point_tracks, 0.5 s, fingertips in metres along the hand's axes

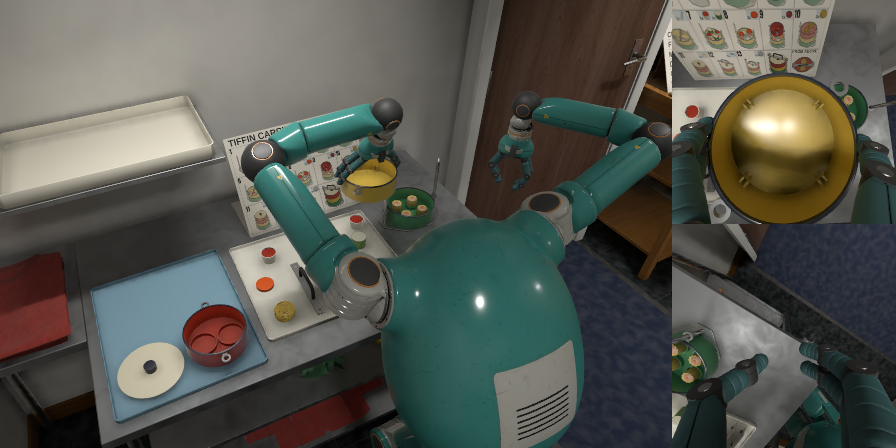R 487 -123 1469, 1 76 64, 87 31 -38, 34, tips 0 -26 145, 12 25 147, -12 26 147. L 83 -139 1360, -13 45 88, 93 -25 26, 126, tips 0 82 141, 12 -79 143, -12 -81 142. Base. Camera 1844, -1 -76 -65
0: (515.8, 143.2, 1.391)
1: (497.2, 177.1, 1.479)
2: (516.2, 182.4, 1.458)
3 thumb: (0.000, -0.026, 0.145)
4 index: (0.012, 0.025, 0.147)
5 middle: (-0.012, 0.026, 0.147)
10: (375.8, 143.3, 1.254)
11: (391.8, 164.0, 1.379)
12: (340.9, 176.3, 1.341)
13 thumb: (0.000, 0.082, 0.141)
14 index: (0.012, -0.079, 0.143)
15 middle: (-0.012, -0.081, 0.142)
base: (0.000, 0.000, 0.000)

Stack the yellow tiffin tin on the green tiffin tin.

0: (515.6, 143.2, 1.391)
1: (497.1, 177.1, 1.478)
2: (516.0, 182.4, 1.458)
4 index: (0.012, 0.025, 0.146)
10: (377.6, 133.3, 1.285)
11: (397.8, 157.6, 1.401)
12: (345.0, 163.9, 1.381)
13 thumb: (0.000, 0.057, 0.149)
14 index: (0.012, -0.062, 0.149)
15 middle: (-0.012, -0.057, 0.150)
